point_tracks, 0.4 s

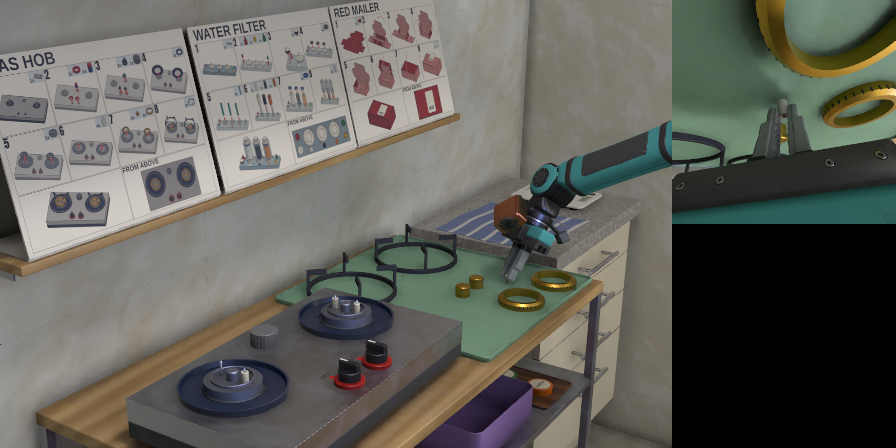R 388 113 2215, -46 89 -1, 53 27 -80, 10. Camera 831, 0 -95 -31
0: (532.1, 225.7, 2.216)
1: (503.2, 271.0, 2.227)
2: (512.2, 275.1, 2.203)

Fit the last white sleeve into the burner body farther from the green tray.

0: (526.8, 224.9, 2.184)
1: (498.8, 271.5, 2.191)
2: (504.7, 274.2, 2.175)
